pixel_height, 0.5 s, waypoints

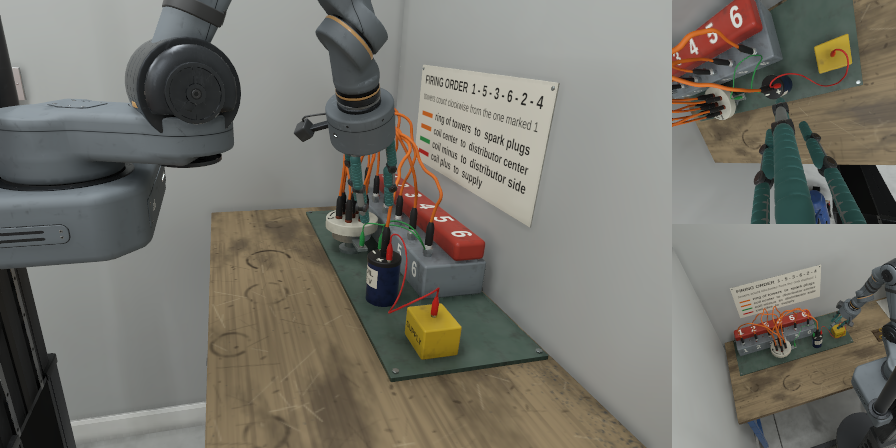R 68 260 763, 16 90 40, 63 22 -74, 50. Base. Camera 515, 1 37 93, 100 -3 0

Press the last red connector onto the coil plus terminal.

done
